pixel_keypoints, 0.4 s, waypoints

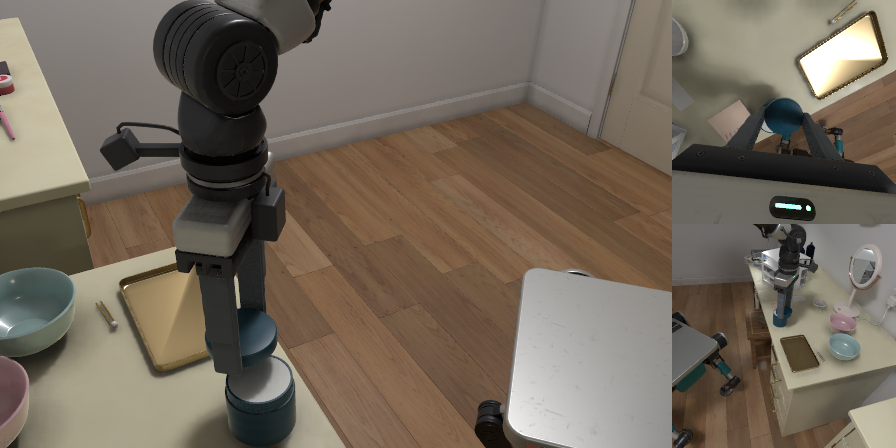R -91 103 645, -1 83 56, 19 -55 81, 68. Camera 543, 1 -83 -56

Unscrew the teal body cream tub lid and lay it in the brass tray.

R335427643335602642362537618
